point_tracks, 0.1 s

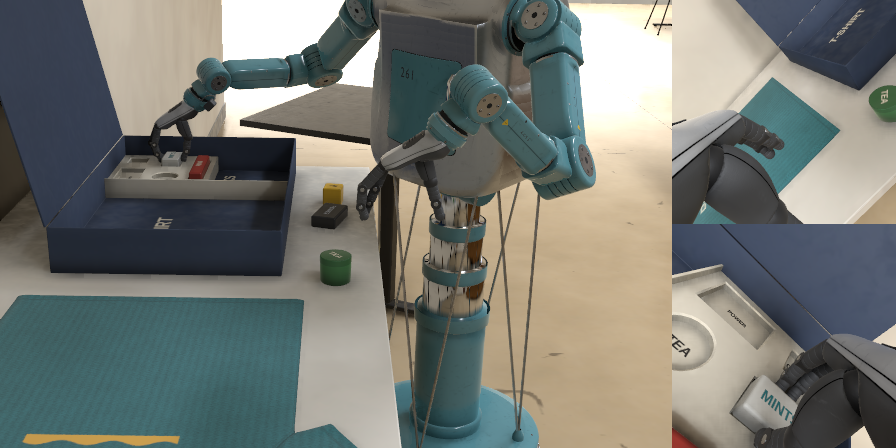R -397 -165 2275, -2 94 35, -100 -2 0, 37, tips 15 20 124, 21 73 125, 4 73 125. L 105 -20 1475, -2 94 34, 100 5 -7, 96, tips 15 12 123, 21 -106 124, 4 -106 125. Base. Camera 690, 2 -94 -34
0: (168.9, 106.7, 2.233)
1: (183.0, 155.4, 2.275)
2: (159.4, 155.0, 2.275)
3: (0.015, 0.020, 0.124)
4: (0.021, 0.073, 0.125)
5: (0.004, 0.073, 0.125)
10: (404.9, 136.4, 1.433)
11: (438.5, 212.2, 1.470)
12: (364.6, 208.8, 1.479)
13: (0.015, 0.012, 0.123)
14: (0.021, -0.106, 0.124)
15: (0.004, -0.106, 0.125)
base: (0.000, 0.000, 0.000)

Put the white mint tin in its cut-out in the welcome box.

0: (168.9, 106.6, 2.233)
1: (180.2, 155.3, 2.275)
2: (162.2, 155.0, 2.275)
3: (0.015, 0.021, 0.124)
4: (0.021, 0.072, 0.125)
10: (405.0, 136.5, 1.433)
11: (438.5, 212.3, 1.470)
12: (364.7, 208.9, 1.479)
